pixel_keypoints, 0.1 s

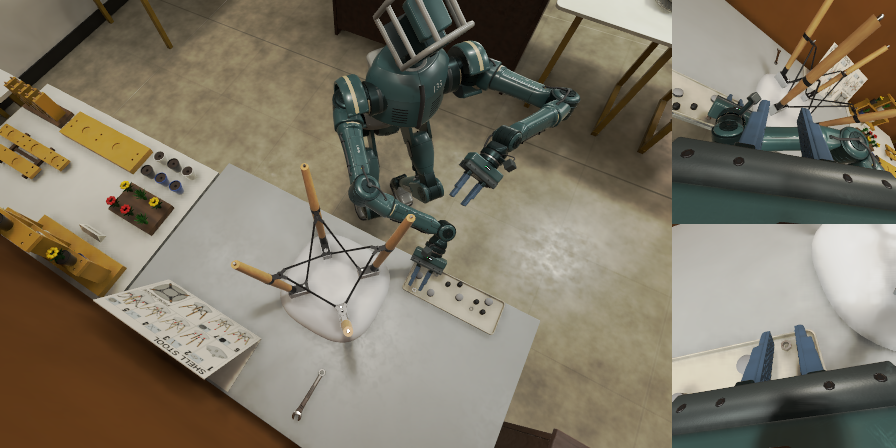R 275 208 1249, -40 89 21, -86 -45 25, 26. L 356 -76 1049, -60 79 10, -79 -58 -19, 34. Base. Camera 2003, -6 -40 -91

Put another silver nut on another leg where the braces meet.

R593548512584598511571589511 L648409500 B500500500
